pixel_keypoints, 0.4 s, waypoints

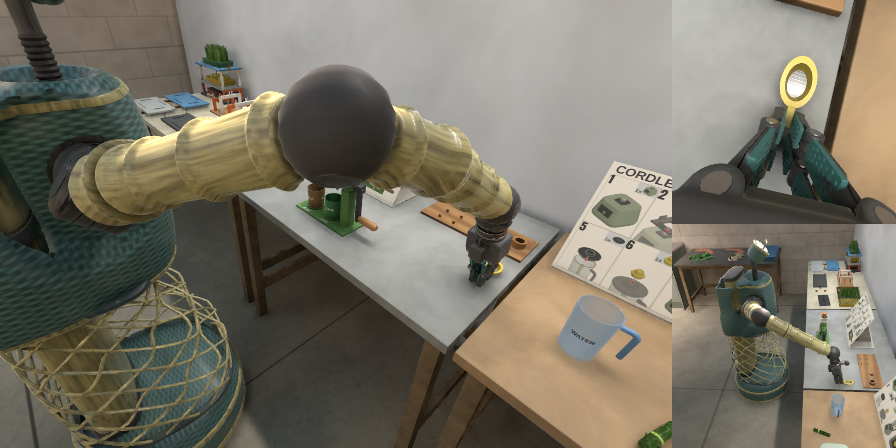R 363 126 834, 16 73 67, 61 46 -65, 9. Base. Camera 586, 3 -83 -56

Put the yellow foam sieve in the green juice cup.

R614438502603502480610507484 B500500500
